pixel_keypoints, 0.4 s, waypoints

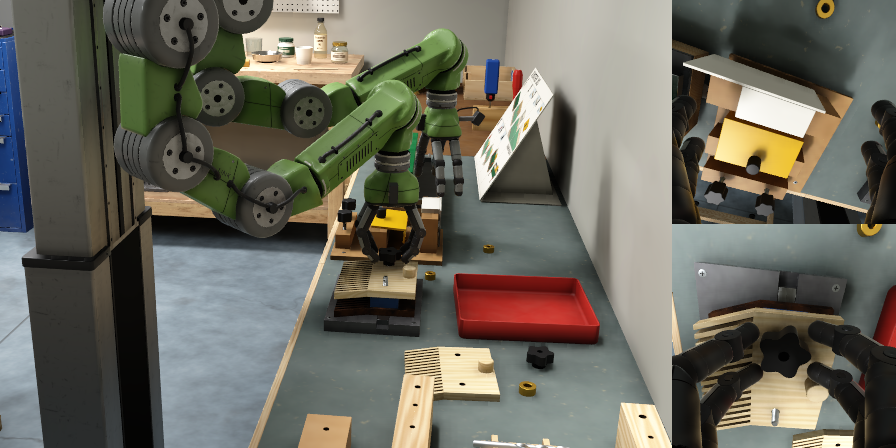R 93 48 1511, -1 95 32, 100 1 1, 36, tips 18 -26 147, 18 26 147, -18 27 147, -18 -26 146. L 205 -90 1753, -1 95 32, 20 32 -93, 126, tips 18 74 147, 18 -74 147, -18 -74 147, -18 74 147. Base. Camera 620, 1 -95 -32

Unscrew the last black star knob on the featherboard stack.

R554442500541539501564541499t500509499i500489498m500489499r500510499 L603345500 B500500500
